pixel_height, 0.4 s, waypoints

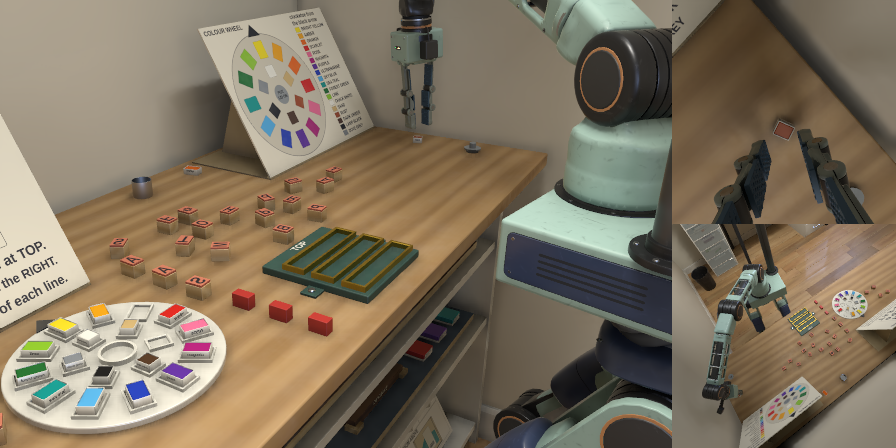R 180 375 1435, 8 100 -1, 85 -6 52, 31. Base. Camera 435, 0 40 92, 100 0 0

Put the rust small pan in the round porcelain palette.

R417117054493444494500 B500499500
